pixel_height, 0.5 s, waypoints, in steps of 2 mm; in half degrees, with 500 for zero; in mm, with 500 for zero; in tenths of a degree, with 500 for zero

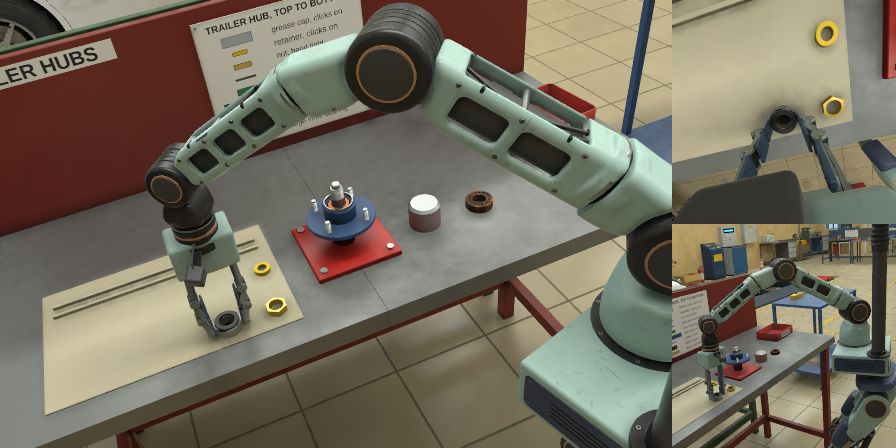R -277 735 711, -1 100 0, 93 1 37, 46. Base. Camera 1619, -8 62 78, 99 13 0

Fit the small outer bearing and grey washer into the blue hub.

R224315442500500500490 B500500500
